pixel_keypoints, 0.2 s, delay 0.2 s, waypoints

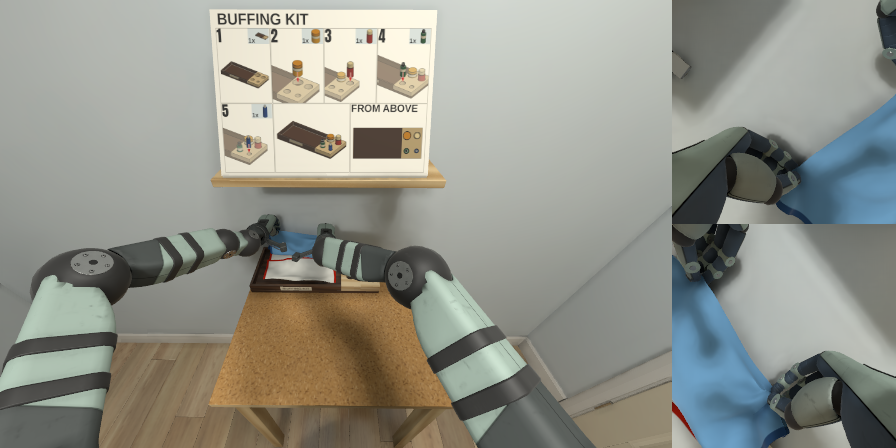R -44 54 772, -4 39 92, 1 -92 39, 0, tips 16 39 101, 18 50 104, 3 38 105, -11 40 102. L -206 24 777, 7 37 93, -1 93 -37, 0, tips 14 -37 103, 18 -49 105, 4 -45 105, -10 -43 102. Base. Head 0 38. Camera 631, 0 -78 -62

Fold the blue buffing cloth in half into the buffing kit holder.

R486503501486529498486517503t498502499i500500500m500498499r500501500 L427490502t500494498i500503499m500503499r500500500 B501500499 E499501
